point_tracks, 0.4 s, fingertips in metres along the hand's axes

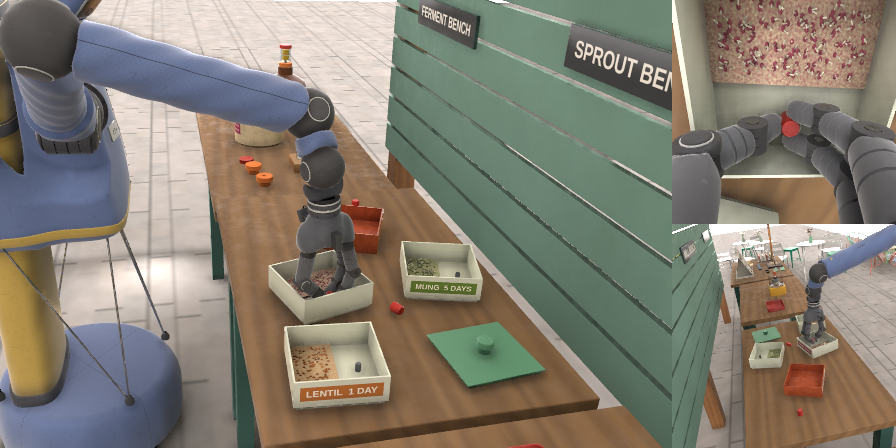R -16 134 1274, 2 88 47, 86 -26 44, 0, tips 0 -12 175, 15 12 176, -15 10 176. Base. Camera 706, 4 -90 -43
0: (324.5, 238.6, 1.218)
1: (321.9, 295.0, 1.270)
2: (331.1, 291.7, 1.279)
3 thumb: (0.000, -0.012, 0.175)
4 index: (0.015, 0.012, 0.176)
5 middle: (-0.015, 0.010, 0.176)
base: (0.000, 0.000, 0.000)

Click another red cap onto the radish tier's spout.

0: (325.3, 236.8, 1.217)
1: (322.6, 293.3, 1.269)
2: (331.6, 290.2, 1.277)
3 thumb: (0.000, 0.015, 0.160)
4 index: (0.015, -0.009, 0.167)
5 middle: (-0.015, -0.012, 0.166)
